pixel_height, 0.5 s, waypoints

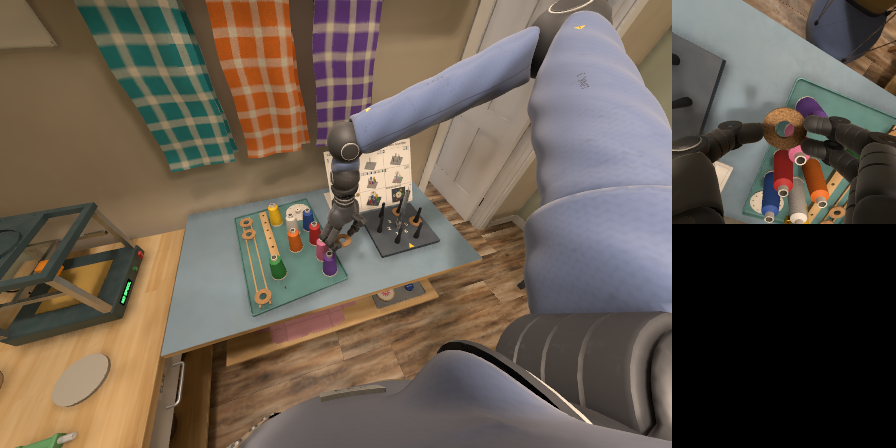R 23 610 494, 0 100 0, -75 0 -66, 45, tips 0 -35 160, 15 32 160, -15 32 160. Base. Camera 764, 0 73 68, 100 0 0

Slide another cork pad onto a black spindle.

R390225149500488500485t500518492i500486495m500486495 B500500500
